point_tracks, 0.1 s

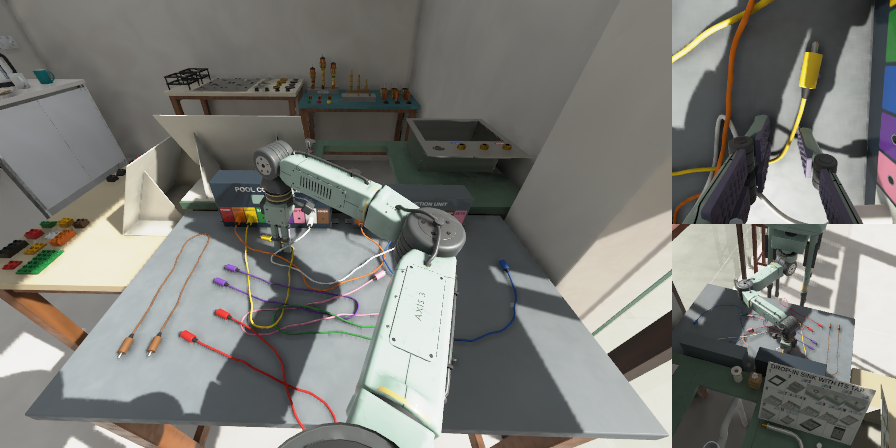R -144 49 719, -3 77 63, 14 -62 77, 27. Base. Camera 515, 0 -78 -63
0: (279.3, 205.4, 0.643)
1: (281.2, 246.2, 0.701)
2: (286.1, 234.9, 0.737)
base: (0.000, 0.000, 0.000)

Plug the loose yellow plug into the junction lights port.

0: (276.3, 202.9, 0.653)
1: (277.6, 243.1, 0.712)
2: (284.2, 232.3, 0.747)
